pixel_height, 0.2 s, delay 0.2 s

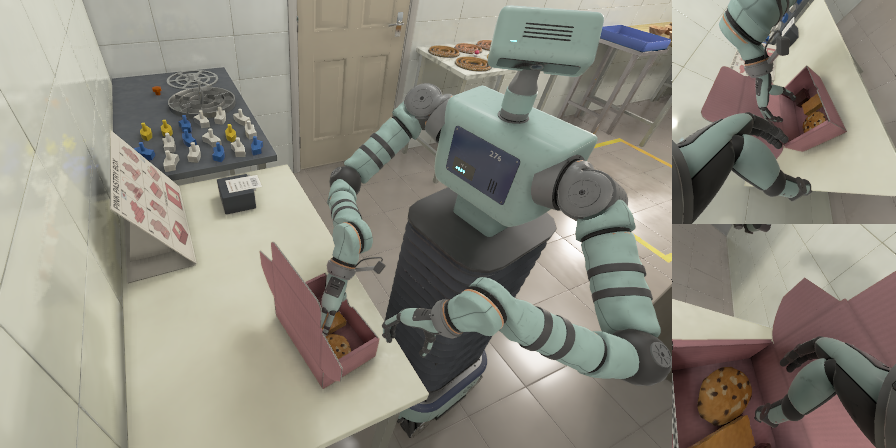R 20 744 497, -8 100 -2, -41 -5 -91, 59, tips 13 2 104, 17 73 105, 3 74 105. L 171 666 396, -8 99 -15, 85 -1 -52, 55, tips 13 -5 104, 17 -72 105, 4 -73 105. Base. Camera 871, 3 67 74, 100 -5 0

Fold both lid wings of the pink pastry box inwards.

R321306147504468510496t500504500i500499500m500499500 L389338212488531504501t500500500i500500500m500500500 B500500500
